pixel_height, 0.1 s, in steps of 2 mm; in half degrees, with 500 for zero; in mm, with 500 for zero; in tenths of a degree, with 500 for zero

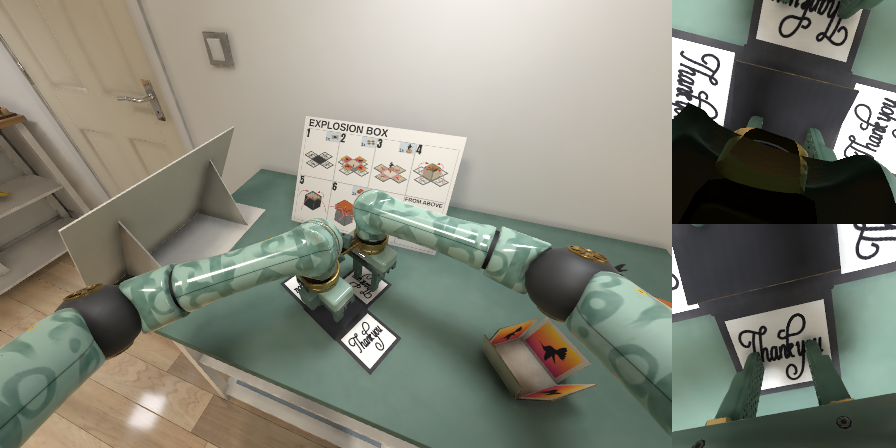R 71 512 384, 0 100 1, -70 0 71, 40. L -13 499 302, 10 99 10, 71 0 -71, 41. Base. Camera 1326, 0 66 75, 100 0 0

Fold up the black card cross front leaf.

R365280404500500500499 L330291436493501507500 B500500500
